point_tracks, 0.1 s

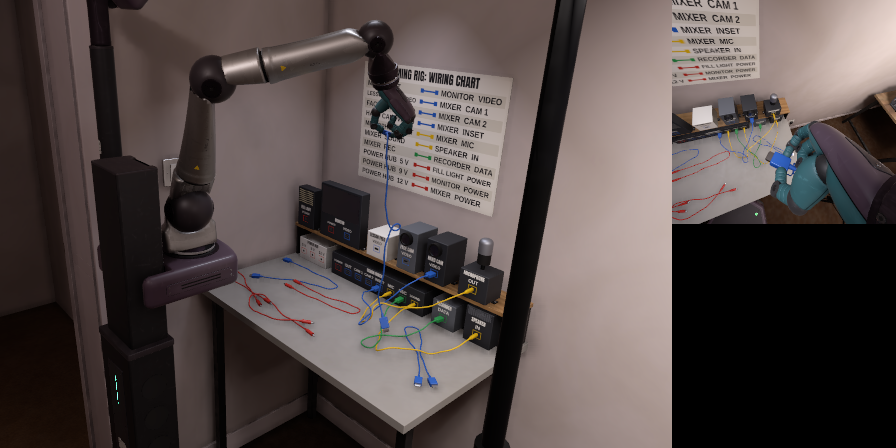R 115 -205 1311, -35 73 58, 93 31 17, 6, tips 19 32 107, 18 62 109, 6 44 63, -10 41 58, -20 38 54. Base. Camera 858, 5 -94 -34
0: (406.0, 91.3, 1.241)
1: (378.9, 133.9, 1.309)
2: (389.3, 137.7, 1.313)
3: (0.019, 0.032, 0.107)
4: (0.018, 0.062, 0.109)
5: (0.006, 0.044, 0.063)
6: (-0.010, 0.041, 0.058)
7: (-0.020, 0.038, 0.054)
base: (0.000, 0.000, 0.000)

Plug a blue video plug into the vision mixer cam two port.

0: (399.6, 82.6, 1.262)
1: (373.8, 124.3, 1.333)
2: (381.2, 128.0, 1.333)
3: (0.021, 0.060, 0.088)
4: (0.024, 0.034, 0.088)
5: (0.006, 0.045, 0.063)
6: (-0.010, 0.041, 0.057)
